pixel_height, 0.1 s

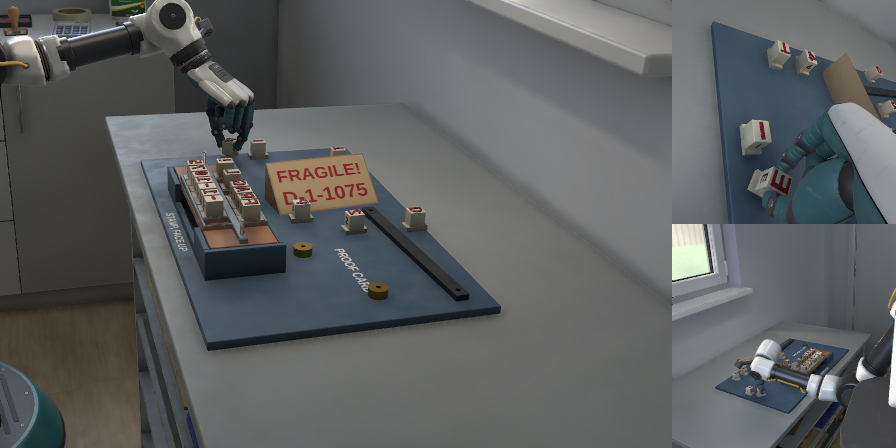R -153 501 1445, 0 100 -1, 96 0 -29, 7, tips 15 30 124, 16 59 126, 6 44 65, -10 42 57, -22 41 52. Base. Camera 548, 2 41 91, 100 -5 0

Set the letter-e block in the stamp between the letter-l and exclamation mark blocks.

R230140048500466500493t501516496i503485495m500500498r500500500l500501499
